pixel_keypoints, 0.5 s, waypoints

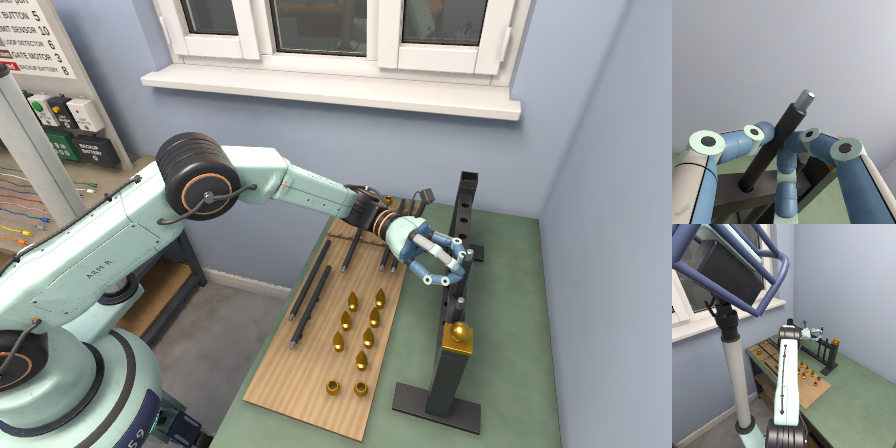R 215 81 638, 67 47 -57, -74 47 -49, 8, tips 0 -18 146, 4 7 143, -7 7 142. Base. Camera 787, -5 -74 -67

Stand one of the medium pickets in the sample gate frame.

R568521506624566504618576510t500521489i484486486m516488487 B500500500
